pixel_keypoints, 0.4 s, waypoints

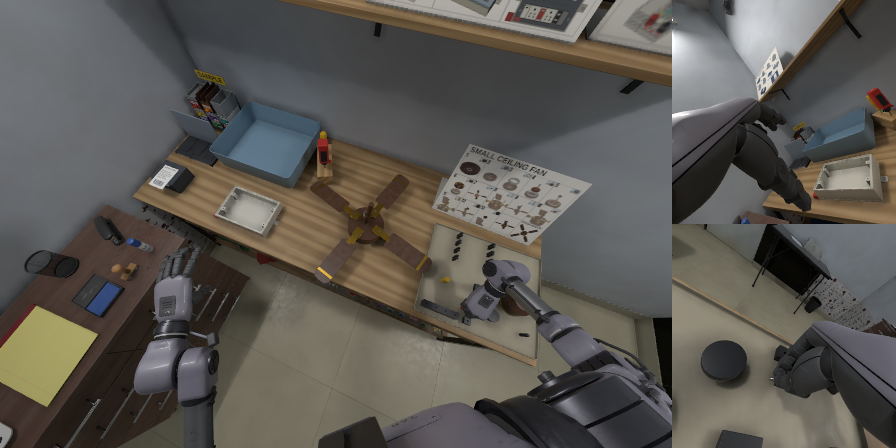R 499 319 833, 0 41 91, -55 76 -34, 0, tips 15 40 124, 21 51 125, 5 47 124, -11 41 61, -27 38 55. L -355 121 588, -10 -35 93, 10 93 36, 96, tips 15 12 123, 26 -105 124, 5 -106 125, -16 -106 122, -40 -102 103. Base. Head -18 66. Camera 915, 0 -41 -91

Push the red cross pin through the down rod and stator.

R651623503633623503631630503t500506499i500497499m500500500r500500500l500501499 L339613500t500500500i500500500m500500500 B500500500 E501500
